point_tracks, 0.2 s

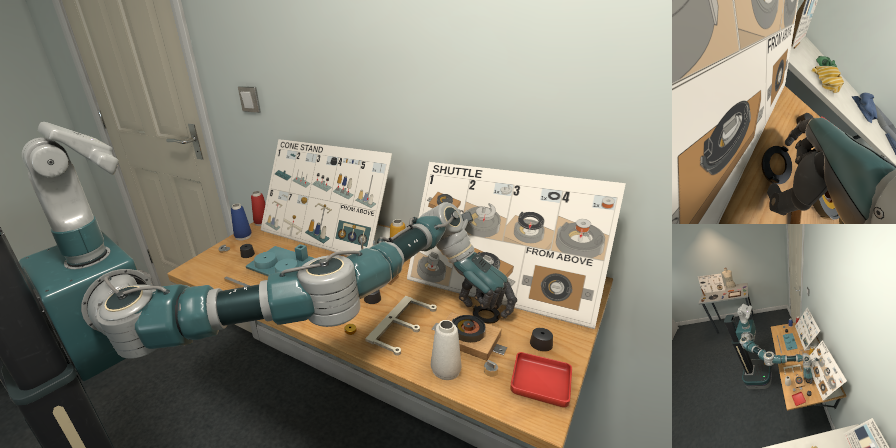R 332 187 975, 9 90 42, 79 19 -58, 43, tips 14 8 118, 15 85 119, 6 45 63, -10 43 56, -22 42 51. Base. Camera 664, -10 -88 -46
0: (488.7, 260.8, 0.924)
1: (471.9, 303.9, 0.993)
2: (500.1, 312.5, 0.956)
3: (0.014, 0.008, 0.118)
4: (0.015, 0.085, 0.119)
5: (0.006, 0.045, 0.063)
6: (-0.010, 0.043, 0.056)
7: (-0.022, 0.042, 0.051)
base: (0.000, 0.000, 0.000)

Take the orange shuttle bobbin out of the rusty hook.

0: (488.9, 256.9, 0.919)
1: (472.2, 300.6, 0.987)
2: (500.2, 308.9, 0.951)
3: (0.015, 0.008, 0.117)
4: (0.015, 0.086, 0.120)
5: (0.006, 0.045, 0.068)
6: (-0.010, 0.042, 0.059)
7: (-0.022, 0.041, 0.055)
